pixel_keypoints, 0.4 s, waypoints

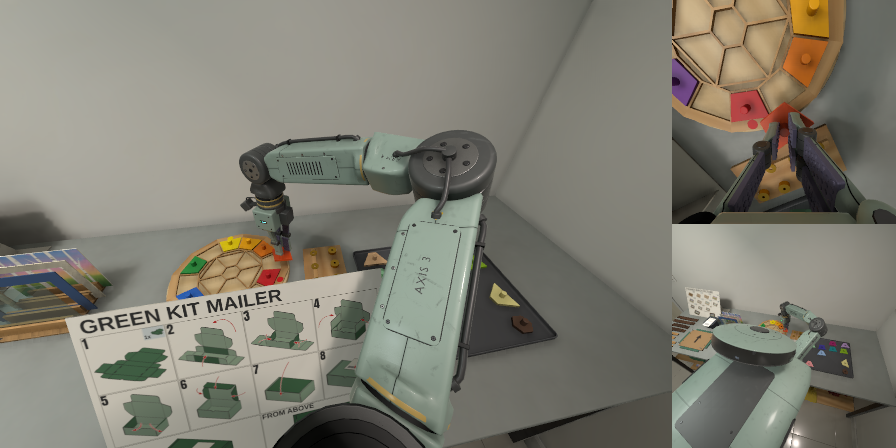R -152 63 651, 1 77 63, 33 -60 73, 10. Base. Camera 1349, 0 -77 -64

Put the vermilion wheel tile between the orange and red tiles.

R424484521431539526434531514 B499501500
